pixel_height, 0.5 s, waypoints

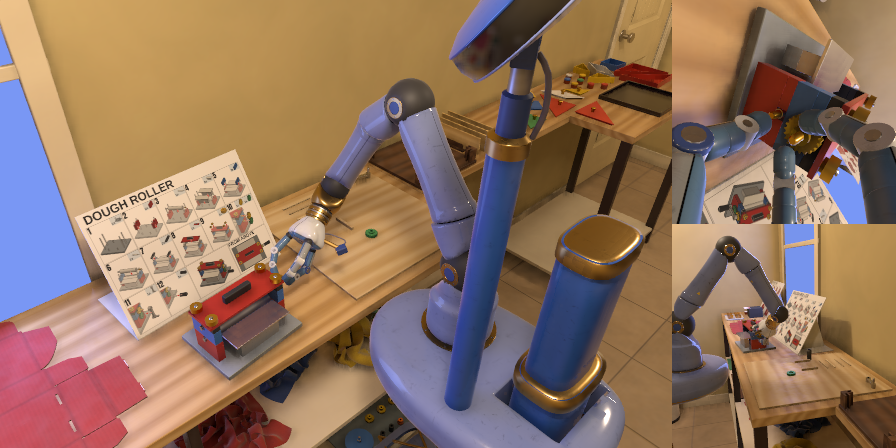R -125 822 952, -47 56 -68, -51 -80 -30, 25, tips 0 -19 147, 18 11 147, -18 11 147. Base. Camera 909, 0 58 82, 100 1 0

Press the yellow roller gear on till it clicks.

R283275086500500500484t500503500i496498500m504498500 B500500500
